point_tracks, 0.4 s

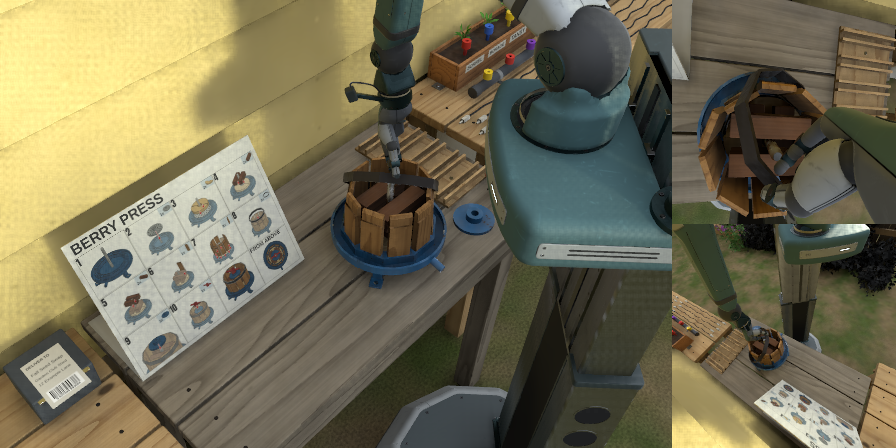R 116 -103 1376, 14 99 -2, 0 2 100, 7, tips 15 31 125, 15 62 126, 6 44 74. Base. Camera 1153, -1 -68 -73
0: (385.1, 110.9, 1.378)
1: (394.5, 170.3, 1.363)
2: (393.4, 171.5, 1.389)
3: (0.015, 0.031, 0.125)
4: (0.015, 0.062, 0.126)
5: (0.006, 0.044, 0.074)
base: (0.000, 0.000, 0.000)

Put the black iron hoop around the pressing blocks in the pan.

0: (384.4, 114.2, 1.377)
1: (394.2, 173.7, 1.363)
2: (393.0, 174.8, 1.389)
5: (0.007, 0.044, 0.074)
